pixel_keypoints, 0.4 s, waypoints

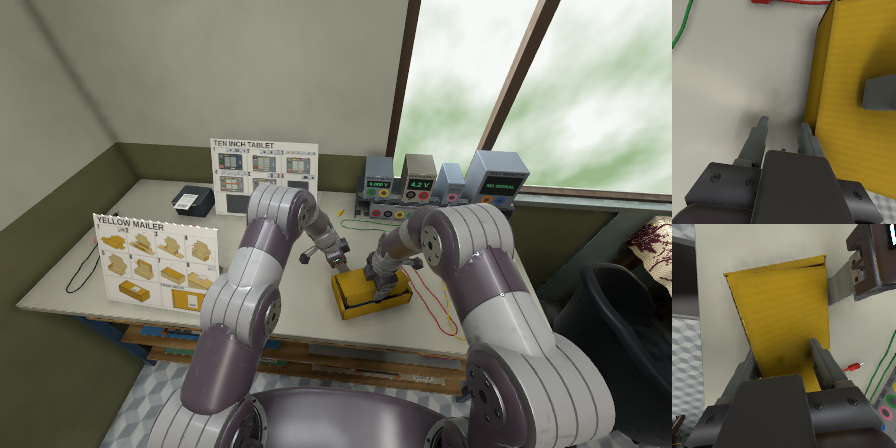R 112 177 801, -10 57 82, -26 -81 53, 70. L 25 135 897, 33 59 74, 22 71 -67, 43. Base. Camera 790, 0 -69 -72

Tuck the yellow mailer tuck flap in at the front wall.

R549565501542610507533572499 L494531500509573496504546504 B500500500
